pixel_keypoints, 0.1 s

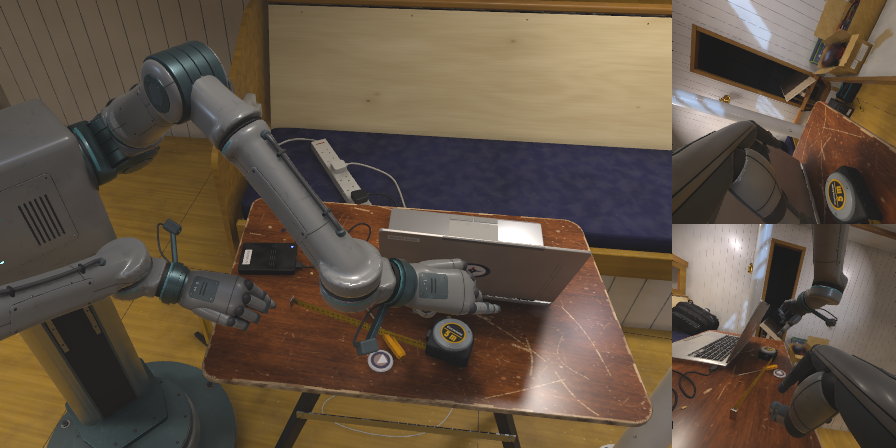R -121 130 895, 52 38 76, 82 3 -58, 1, tips 15 33 122, 16 62 122, 6 36 87, -8 31 78, -18 32 70. L 184 128 818, 35 29 89, -94 7 35, 63, tips 15 9 122, 16 -102 119, 6 -36 87, -8 -31 78, -19 -32 71. Camera 1552, -2 -73 -68

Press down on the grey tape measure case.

R384586517431612515442616510t500500500i500500500m500500500r500499500l500500501 L609625539593639534643652537t500500500i500500500m500501500r500500500l500500500
